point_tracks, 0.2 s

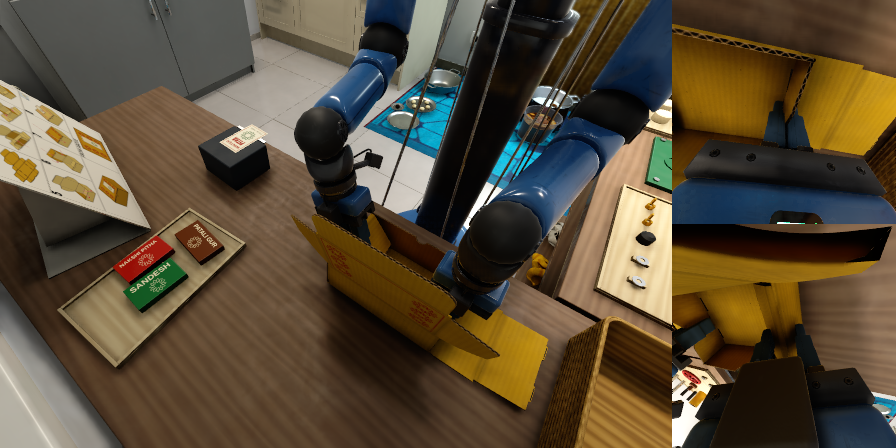R 36 36 599, 26 76 60, -76 -23 62, 32. L 195 151 550, -2 63 78, 80 48 -36, 7. Base. Camera 1308, 2 -63 -78
0: (337.9, 190.1, 0.528)
1: (365.3, 245.8, 0.583)
2: (343.6, 238.6, 0.615)
10: (472.1, 275.0, 0.457)
11: (454.5, 314.2, 0.546)
12: (440.3, 305.4, 0.555)
base: (0.000, 0.000, 0.000)

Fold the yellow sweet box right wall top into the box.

0: (347.5, 203.7, 0.534)
1: (363.2, 254.6, 0.607)
2: (342.7, 244.5, 0.630)
10: (471.4, 277.5, 0.461)
11: (452.3, 314.5, 0.551)
12: (441.7, 307.9, 0.558)
